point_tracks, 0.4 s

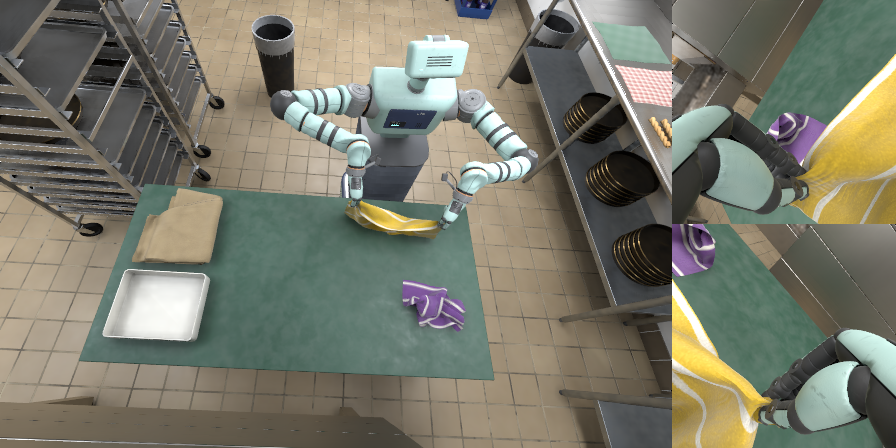R 68 -77 1085, -7 45 89, -4 89 -46, 0, tips 12 32 105, 18 43 106, 4 42 106. L 378 -2 1077, -8 45 89, 39 -80 45, 0, tips 12 -32 105, 18 -43 106, 5 -42 105. Base. Camera 1147, 7 -43 -90
0: (358.4, 182.7, 0.979)
1: (353.8, 199.3, 1.090)
2: (353.8, 204.1, 1.081)
3: (0.012, 0.032, 0.105)
4: (0.018, 0.043, 0.106)
5: (0.004, 0.042, 0.106)
10: (454.7, 205.7, 0.970)
11: (440.8, 220.3, 1.081)
12: (439.4, 224.8, 1.072)
13: (0.012, -0.032, 0.105)
14: (0.018, -0.043, 0.106)
15: (0.005, -0.042, 0.105)
base: (0.000, 0.000, 0.000)

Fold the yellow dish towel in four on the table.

0: (355.3, 172.0, 0.942)
1: (350.7, 189.8, 1.054)
2: (350.9, 194.7, 1.045)
3: (0.015, 0.056, 0.096)
4: (0.016, 0.027, 0.098)
5: (0.004, 0.034, 0.102)
10: (459.4, 188.0, 0.944)
11: (444.3, 204.2, 1.056)
12: (443.9, 209.1, 1.047)
13: (0.015, -0.053, 0.096)
14: (0.016, -0.028, 0.099)
15: (0.004, -0.036, 0.102)
